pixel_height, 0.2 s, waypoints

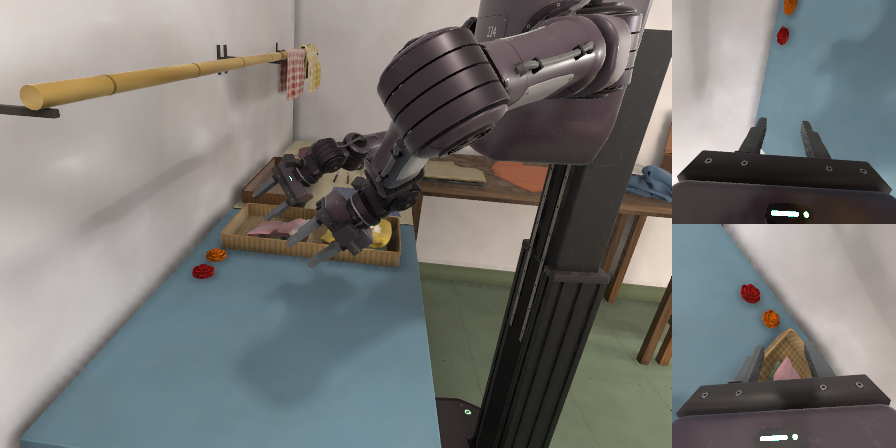R -159 404 1010, -75 66 2, -52 -60 61, 57. L -39 371 712, -75 66 5, 66 75 10, 49. Base. Camera 547, 2 40 91, 100 -6 0

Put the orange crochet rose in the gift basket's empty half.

R256209133488526498499 L305255175501500499500 B500500501
